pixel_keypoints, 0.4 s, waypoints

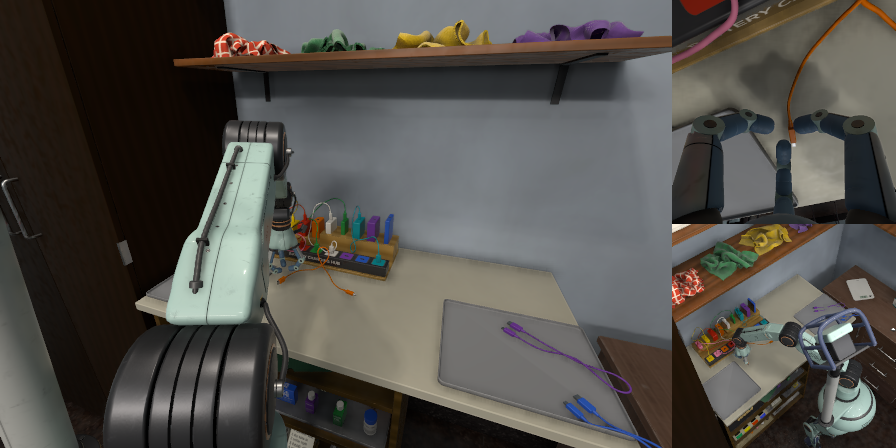R -164 147 973, 1 92 39, 32 37 -87, 24, tips 0 -20 132, 18 10 133, -17 10 132. Base. Camera 551, 0 -92 -40

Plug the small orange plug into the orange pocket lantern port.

R443507478443557471450561490t500499500i500500500m500500500 B500500500
